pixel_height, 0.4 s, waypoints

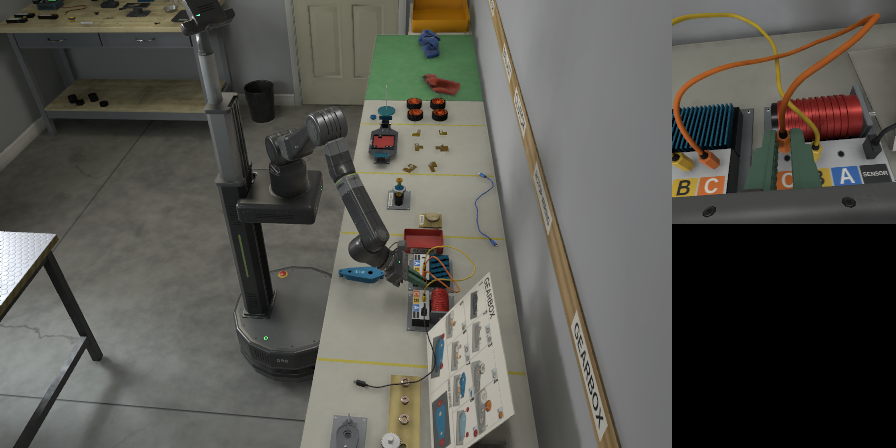R 203 1256 1244, 80 60 -9, -12 1 -99, 11. Base. Camera 1350, -3 63 78, 100 5 0

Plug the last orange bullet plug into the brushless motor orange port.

R421285075498501496489
